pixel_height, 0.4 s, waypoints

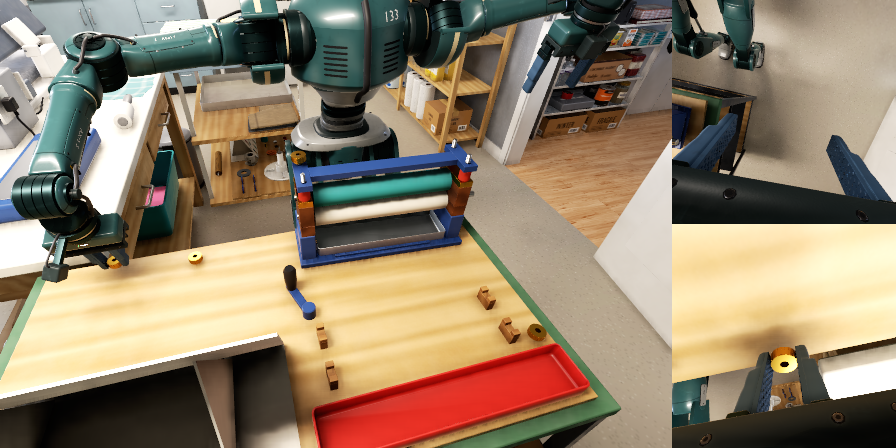R -430 502 473, -7 95 30, -97 0 -25, 25. L 440 270 747, -6 97 25, 97 0 25, 94. Base. Camera 548, 0 66 75, 100 1 0

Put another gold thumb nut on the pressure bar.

R173218134500501500491 L550082277500500500500 B500500500
